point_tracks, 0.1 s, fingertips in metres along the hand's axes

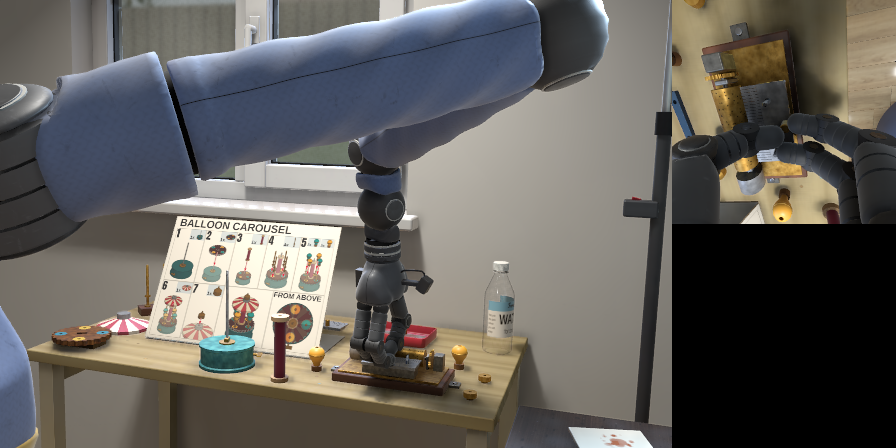R 83 227 1296, 4 97 24, -54 22 -81, 0, tips 0 -12 160, 15 13 162, -15 3 157. Camera 446, 2 -99 -14
0: (382.7, 290.3, 1.267)
1: (387.3, 355.7, 1.304)
2: (381.5, 360.1, 1.288)
3 thumb: (0.000, -0.012, 0.160)
4 index: (0.015, 0.013, 0.162)
5 middle: (-0.015, 0.003, 0.157)

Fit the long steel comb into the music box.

0: (382.4, 290.5, 1.267)
1: (386.9, 355.8, 1.304)
2: (381.2, 360.2, 1.288)
3 thumb: (0.000, -0.014, 0.160)
4 index: (0.015, 0.015, 0.162)
5 middle: (-0.015, 0.005, 0.157)
